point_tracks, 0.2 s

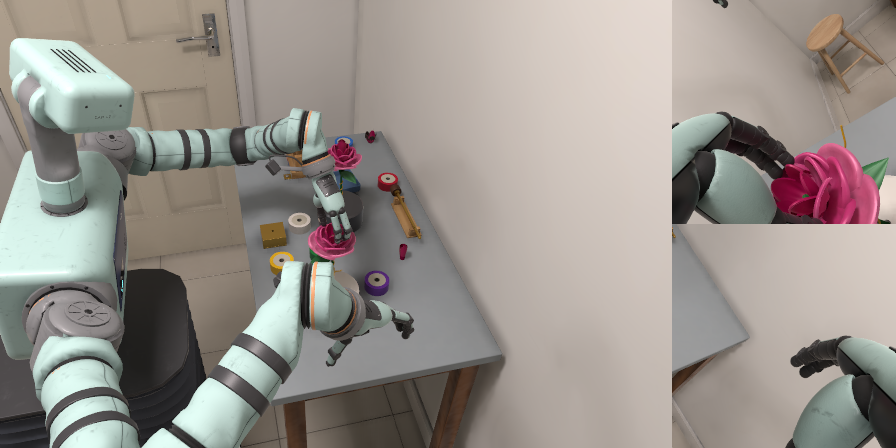R 46 176 774, -1 75 66, 88 -31 36, 81, tips 13 -20 98, 18 98 99, 3 98 100. L -9 11 1066, 4 73 68, -56 -55 62, 44, tips 12 -11 105, 18 -68 106, 3 -68 106. Base. Camera 1754, 1 -75 -67
0: (371.3, 289.6, 0.694)
1: (336.2, 358.7, 0.756)
2: (396.2, 331.7, 0.792)
3: (0.013, -0.020, 0.098)
4: (0.018, 0.098, 0.099)
5: (0.003, 0.098, 0.100)
10: (327.4, 181.2, 0.984)
11: (321.6, 219.5, 1.086)
12: (339.4, 237.6, 1.046)
13: (0.012, -0.011, 0.105)
14: (0.018, -0.068, 0.106)
15: (0.003, -0.068, 0.106)
base: (0.000, 0.000, 0.000)

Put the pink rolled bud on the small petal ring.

0: (371.3, 289.5, 0.695)
1: (336.3, 358.6, 0.756)
2: (396.2, 331.7, 0.792)
3: (0.013, -0.020, 0.099)
4: (0.018, 0.099, 0.099)
5: (0.004, 0.099, 0.100)
13: (0.013, -0.011, 0.105)
14: (0.018, -0.068, 0.105)
15: (0.003, -0.068, 0.105)
